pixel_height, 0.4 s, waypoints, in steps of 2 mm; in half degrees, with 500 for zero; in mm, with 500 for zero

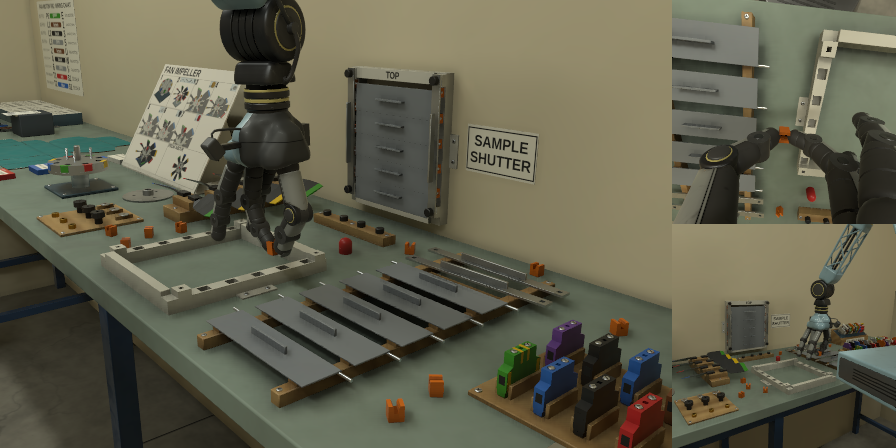R -85 285 880, 3 100 -1, -67 2 74, 8, tips 0 -17 175, 30 97 176, 0 15 177, -30 95 176. Camera 1225, 0 29 96, 100 0 0

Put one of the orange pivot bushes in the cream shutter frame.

R229249459500505501492t500509496i500499500m500484493r500500500
